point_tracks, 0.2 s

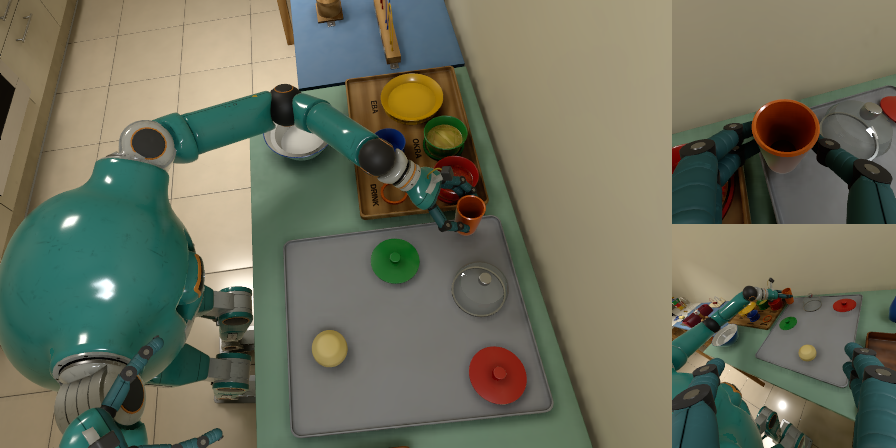R -213 231 625, 66 -35 67, 57 81 -14, 126, tips 0 -75 146, 12 74 147, -12 74 147. L 275 -23 959, 83 46 31, -31 85 -41, 49, tips 0 34 145, 12 -32 147, -12 -32 147. Base. Camera 1761, -10 -46 -88
0: (91.0, 450.9, 0.545)
1: (152.6, 346.0, 0.635)
2: (208.1, 437.9, 0.615)
3: (0.000, -0.075, 0.146)
4: (0.012, 0.074, 0.147)
5: (-0.012, 0.074, 0.147)
10: (421.3, 184.7, 0.922)
11: (462.2, 226.2, 0.945)
12: (468.7, 198.6, 0.973)
13: (0.000, 0.034, 0.145)
14: (0.012, -0.032, 0.147)
15: (-0.012, -0.032, 0.147)
base: (0.000, 0.000, 0.000)

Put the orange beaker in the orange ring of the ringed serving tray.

0: (90.8, 450.7, 0.545)
1: (152.4, 345.9, 0.635)
2: (207.9, 437.8, 0.615)
10: (403.4, 171.3, 0.931)
11: (444.5, 210.4, 0.957)
12: (450.4, 189.5, 0.979)
13: (0.000, 0.023, 0.143)
14: (0.012, -0.023, 0.145)
15: (-0.012, -0.024, 0.145)
